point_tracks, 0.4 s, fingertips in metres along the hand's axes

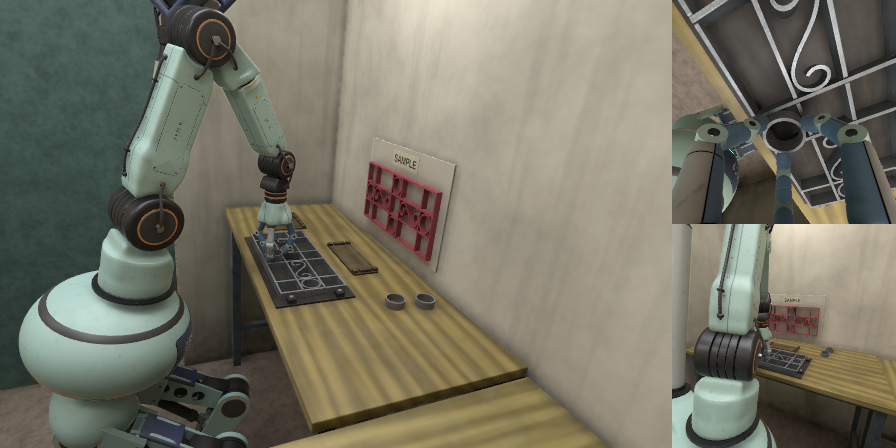R -174 77 1102, -8 94 34, 84 25 -48, 42, tips 0 -28 146, 25 15 146, -27 15 146. Base. Camera 507, 8 -94 -34
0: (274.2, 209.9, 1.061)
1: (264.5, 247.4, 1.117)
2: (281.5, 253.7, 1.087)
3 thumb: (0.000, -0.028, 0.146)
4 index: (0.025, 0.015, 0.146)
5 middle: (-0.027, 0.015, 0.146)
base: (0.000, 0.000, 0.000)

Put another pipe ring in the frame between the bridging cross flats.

0: (274.2, 211.4, 1.063)
1: (266.5, 249.6, 1.115)
2: (279.4, 254.3, 1.092)
3 thumb: (0.000, -0.003, 0.135)
4 index: (-0.005, -0.004, 0.129)
5 middle: (0.004, -0.004, 0.128)
